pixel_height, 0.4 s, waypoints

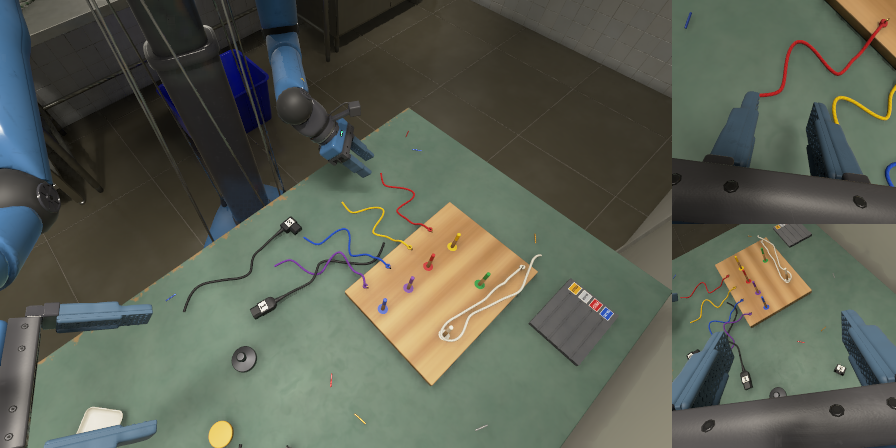R -193 346 50, 78 58 23, 29 0 -96, 94. L 52 679 566, 69 71 -12, -17 0 -99, 43. Base. Camera 762, -2 86 50, 100 3 0

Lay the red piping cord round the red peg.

R137368416 L379173050500500500488 B500500500
